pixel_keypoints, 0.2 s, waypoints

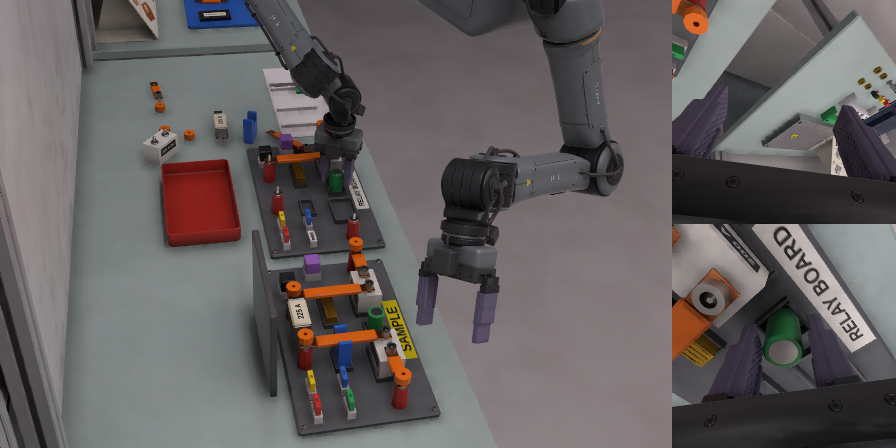R 1 -102 1837, -4 79 62, 95 22 -21, 42. L 170 148 1222, -11 99 12, 68 16 -71, 94. Base. Camera 1098, 5 -79 -61

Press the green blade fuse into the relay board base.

R502343490 L625529500 B500500500
